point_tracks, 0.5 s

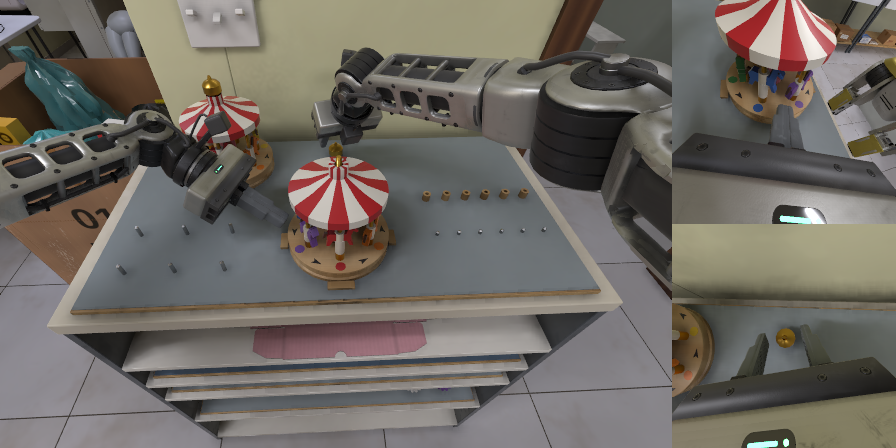R 1 -173 662, -17 14 97, 95 -23 20, 46. L -88 -10 502, 83 53 20, -30 71 -64, 0. Base. Head -2 48. Camera 431, 0 -67 -74
0: (348.2, 108.4, 0.545)
1: (319.8, 140.1, 0.656)
2: (351.0, 134.4, 0.669)
10: (205.9, 172.8, 0.478)
11: (274.5, 221.2, 0.495)
12: (279.8, 212.1, 0.508)
base: (0.000, 0.000, 0.000)
head: (-0.027, 0.838)

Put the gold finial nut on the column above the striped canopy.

0: (347.2, 120.7, 0.562)
1: (319.7, 149.7, 0.672)
2: (350.1, 143.9, 0.685)
10: (206.0, 172.8, 0.478)
11: (274.5, 221.2, 0.495)
12: (279.9, 212.1, 0.508)
head: (-0.029, 0.838)
